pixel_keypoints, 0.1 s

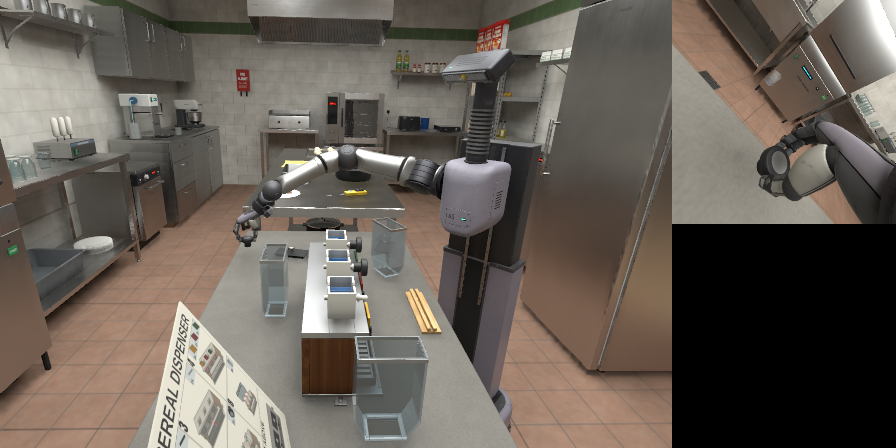R -318 52 1335, -2 93 37, -100 -2 0, 34, tips 13 14 105, 20 61 105, 5 61 105, -8 35 48. Base. Camera 563, 2 -94 -33

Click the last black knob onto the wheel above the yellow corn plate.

R406444465415489484404491478t502526493i499487497m500486496r500500500 B500500500
